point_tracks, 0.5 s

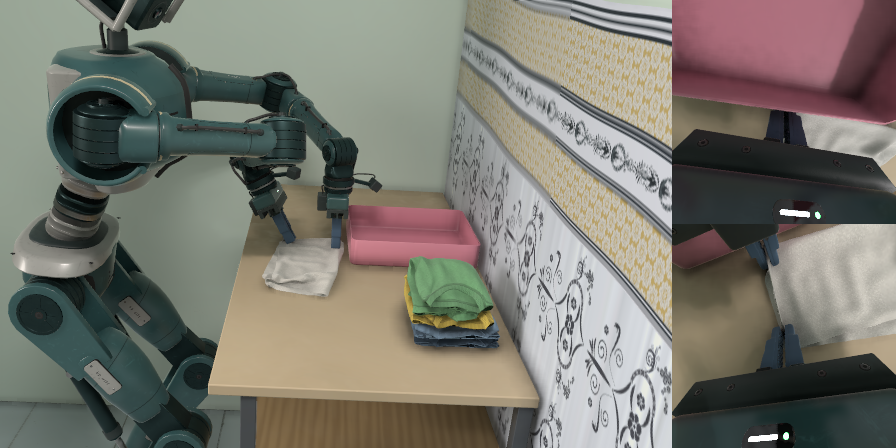R -106 29 1629, 43 87 24, -9 31 -95, 6. L 0 41 1624, -4 95 32, -1 32 -95, 4. Base. Camera 646, 6 -93 -37
0: (264.4, 189.1, 1.600)
1: (289.3, 233.8, 1.641)
2: (287.5, 237.4, 1.617)
10: (337.1, 190.1, 1.586)
11: (334.9, 242.8, 1.613)
12: (335.0, 239.2, 1.635)
base: (0.000, 0.000, 0.000)

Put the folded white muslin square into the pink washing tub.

0: (265.0, 186.4, 1.597)
1: (289.4, 231.9, 1.635)
2: (288.0, 234.6, 1.616)
10: (337.2, 187.9, 1.583)
11: (334.8, 240.8, 1.610)
12: (334.9, 237.0, 1.633)
